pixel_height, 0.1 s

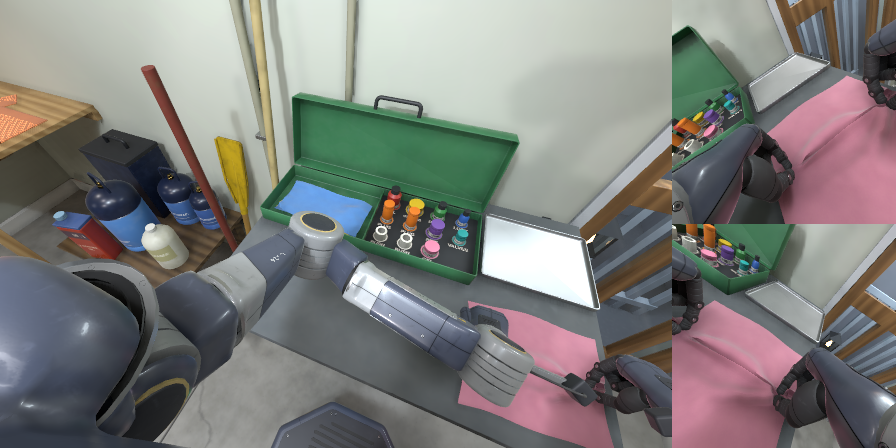R 465 575 96, -15 99 5, 30 0 95, 0, tips 16 36 123, 17 51 123, 7 45 62, -10 43 56, -22 41 51. L 289 575 166, 14 99 -7, -46 0 -89, 0, tips 17 -39 122, 18 -52 123, 7 -45 63, -10 -43 56, -22 -42 51. Base. Head 22 50. Camera 588, 0 77 64, 100 0 0

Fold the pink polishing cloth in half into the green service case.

R590387009500500500500t503524490i504481491r500499501l501500501 L480347007500500501500t501480491i502518491m500500500r500500500l501500501 B500500500
